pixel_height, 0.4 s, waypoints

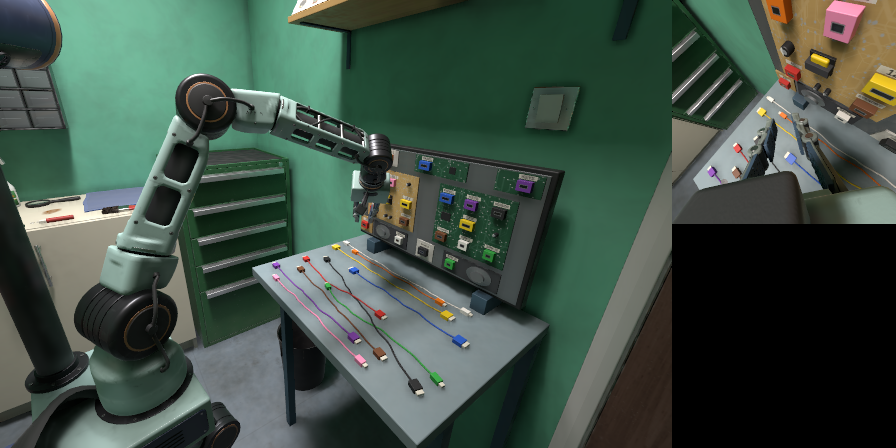R 92 319 871, 0 76 65, 100 4 -5, 28. Base. Camera 488, 1 37 93, 100 -2 0

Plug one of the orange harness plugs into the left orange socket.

R356233077512444497500 B500500500
